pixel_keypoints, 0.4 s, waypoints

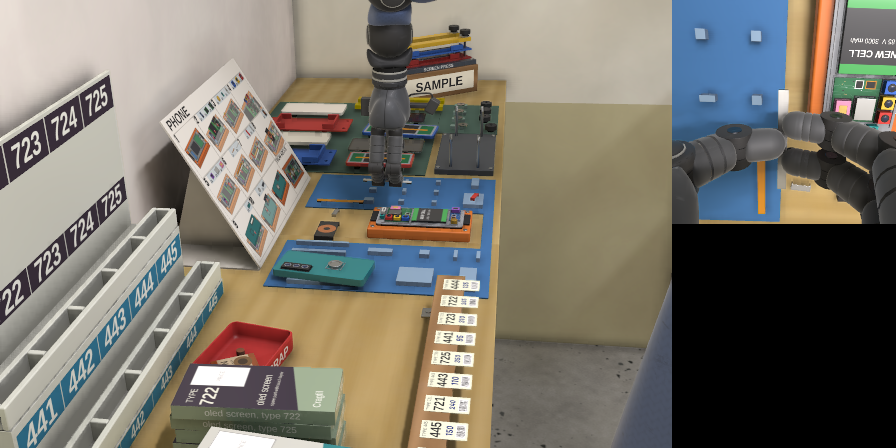R 97 -77 1616, 3 91 42, -21 41 -89, 0, tips 0 -11 159, 15 8 160, -15 9 160. Camera 657, -4 -91 -41

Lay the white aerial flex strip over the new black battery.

R587354463588450463586457462t500502499i500497498m500497499
